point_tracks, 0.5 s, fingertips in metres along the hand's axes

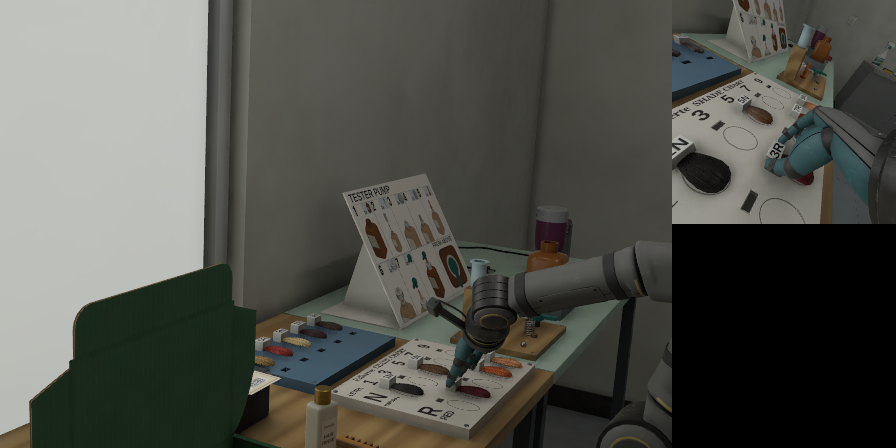R 194 246 1391, -40 84 37, 49 -15 86, 16, tips 13 19 104, 12 58 105, 5 37 53. Base. Camera 521, 5 -98 -19
0: (489.1, 315.9, 1.346)
1: (450.6, 378.8, 1.375)
2: (458.9, 372.1, 1.406)
3 thumb: (0.013, 0.019, 0.104)
4 index: (0.012, 0.058, 0.105)
5 middle: (0.005, 0.037, 0.053)
base: (0.000, 0.000, 0.000)

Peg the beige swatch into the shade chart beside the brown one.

0: (439.4, 298.9, 1.361)
1: (398.0, 360.4, 1.387)
2: (410.4, 352.1, 1.428)
3 thumb: (0.013, 0.011, 0.104)
4 index: (0.012, 0.067, 0.105)
5 middle: (0.005, 0.037, 0.061)
